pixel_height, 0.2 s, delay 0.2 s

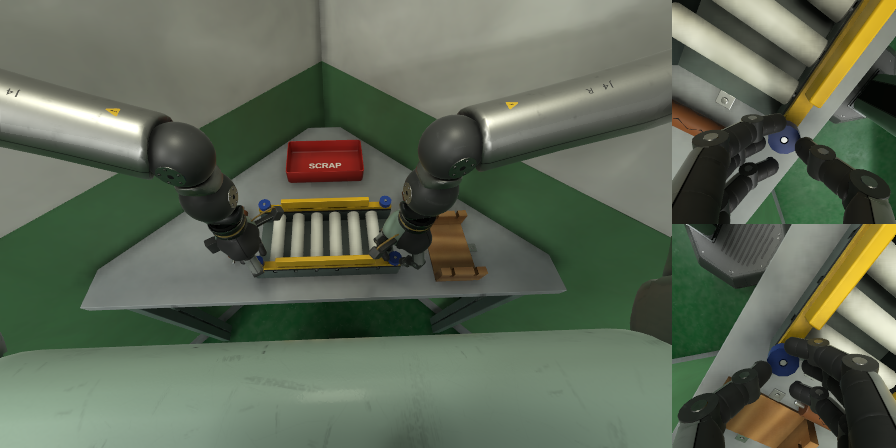R 138 531 241, -1 100 1, -65 -1 76, 26, tips 0 -20 145, 23 10 144, 0 24 148, -23 11 145. L -183 532 228, 1 100 0, 50 0 -87, 26, tips 0 19 144, 23 -7 144, 0 -24 147, -23 -11 144. Base. Head -2 59. Camera 635, 0 86 52, 100 0 0

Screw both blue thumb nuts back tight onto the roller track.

R396253104500397498510t500494500i500514502m500504499r500513502 L253258102499398500512t500507501i500483503m500496500r500488502 B500500500 E500500
